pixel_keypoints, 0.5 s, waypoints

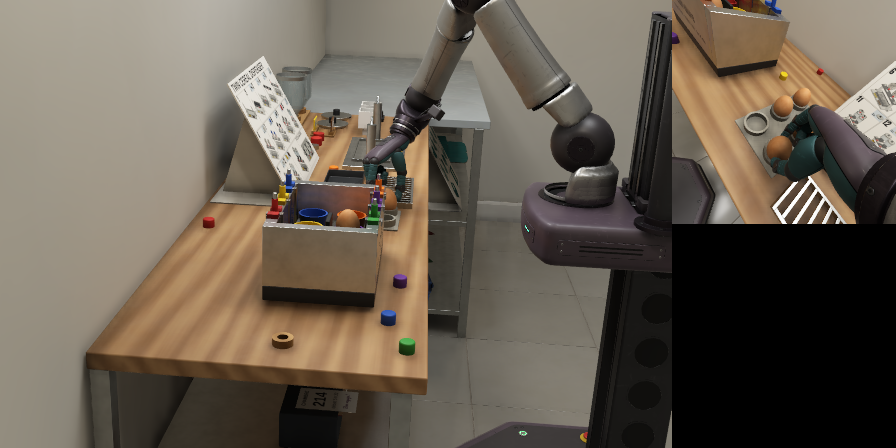R 108 -58 1869, 8 99 9, -91 11 -40, 20, tips 15 22 124, 15 70 125, 6 43 71, -10 40 63, -21 39 57. Base. Camera 593, 3 -94 -33

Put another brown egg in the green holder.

R545328478554413477544414480t501508499i501493499m500500494r500501495l500501496 B500500500
